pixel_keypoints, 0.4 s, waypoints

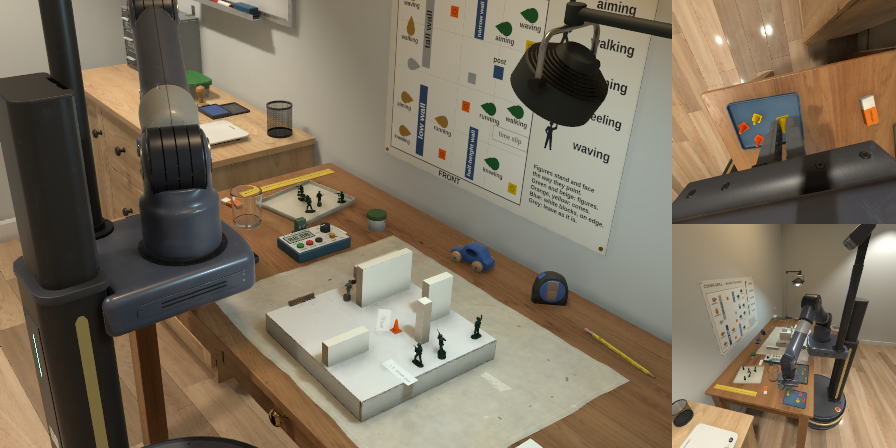R -438 -112 1890, -1 90 44, 75 -29 59, 9. Base. Camera 861, 2 -89 -45

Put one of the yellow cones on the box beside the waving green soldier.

R328335479328406481335402478 B500500500
